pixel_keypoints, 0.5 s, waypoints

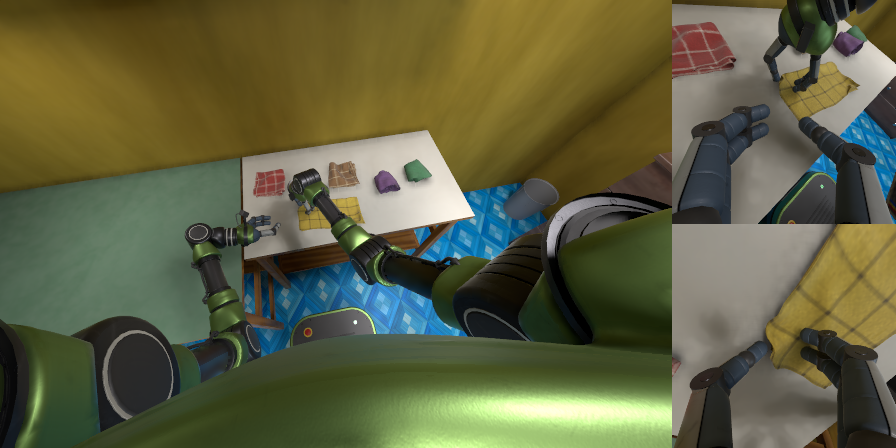R -138 -75 969, 5 47 88, 76 55 -34, 36, tips 0 -27 146, 12 26 147, -12 26 147. L -240 -3 838, 52 -32 79, 84 33 -42, 32, tips 0 25 146, 12 -24 146, -12 -24 147. Base. Head -11 63. Camera 853, 0 -45 -89

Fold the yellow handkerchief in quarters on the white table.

R461447505464469502471477505t500506500i500494500m500494500 L409514500441502497429493503t500501500i500500500 B500500500 E500500
